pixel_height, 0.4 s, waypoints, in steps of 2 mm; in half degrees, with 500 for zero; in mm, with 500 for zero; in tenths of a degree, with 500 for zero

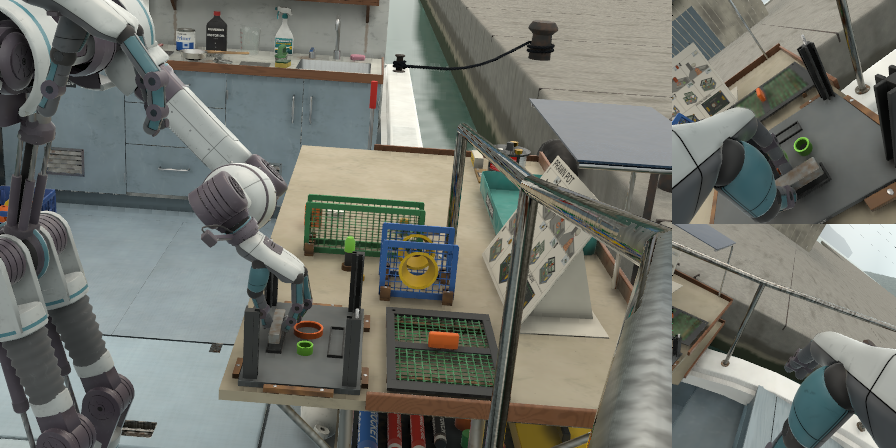R -265 241 1042, 0 100 0, 97 0 -25, 119, tips 21 -14 152, 30 130 154, 6 130 155. L -65 727 1502, 2 100 0, -100 2 5, 14, tips 21 -40 153, 29 -74 154, 6 -75 154. Base. Camera 1659, 2 33 94, 100 -6 0

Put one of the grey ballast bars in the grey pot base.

R101108709 L277321464499501501486t503472489i500518493m500508497 B500500500
